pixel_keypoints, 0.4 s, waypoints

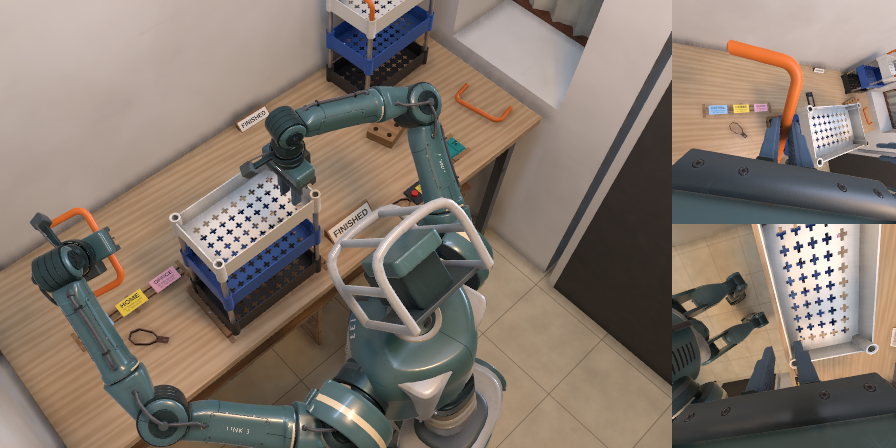R -94 -63 1456, -1 55 84, -67 -62 40, 27. L -441 37 1323, 2 -16 99, 88 -47 -9, 13. Base. Camera 2317, 1 -55 -84

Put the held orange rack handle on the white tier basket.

R451400500 L262532526302486510295494515
